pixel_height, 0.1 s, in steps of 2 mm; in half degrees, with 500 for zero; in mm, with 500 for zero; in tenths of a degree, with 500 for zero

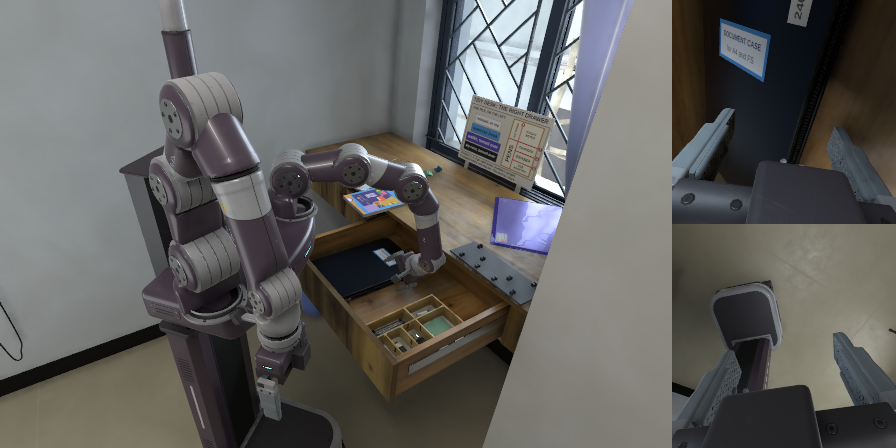R -92 631 458, 1 100 -1, -34 0 -94, 94. L 197 906 1105, -39 72 58, 36 70 -62, 94. Base. Camera 1696, 0 54 84, 100 1 0

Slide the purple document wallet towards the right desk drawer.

R285385533500500500500 L393273395500500500500
